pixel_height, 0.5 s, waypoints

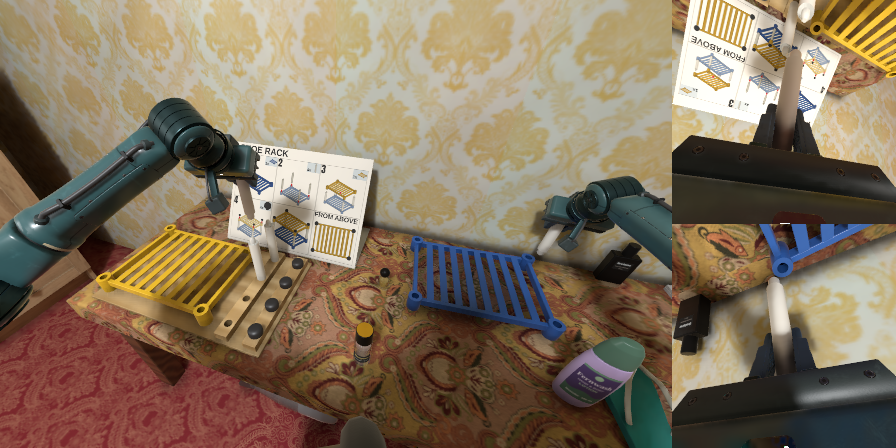R 547 411 537, 27 76 59, -90 -2 44, 22. L -188 268 505, 7 72 69, -100 1 9, 22. Base. Camera 563, 0 60 80, 100 0 0

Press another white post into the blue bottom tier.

R546227137500500500478 L244179294500500500479 B500500500
